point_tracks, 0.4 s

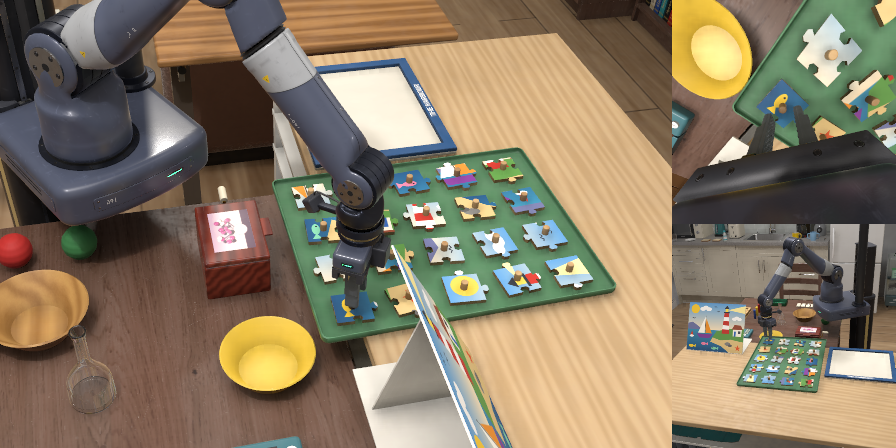R 31 104 1336, -3 75 67, 32 -62 71, 30. Base. Camera 1011, 3 -75 -66
0: (358.5, 232.7, 1.256)
1: (350.0, 301.0, 1.318)
2: (359.8, 279.1, 1.354)
base: (0.000, 0.000, 0.000)

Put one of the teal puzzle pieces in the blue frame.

0: (355.9, 240.2, 1.265)
1: (347.6, 307.8, 1.326)
2: (357.3, 285.9, 1.362)
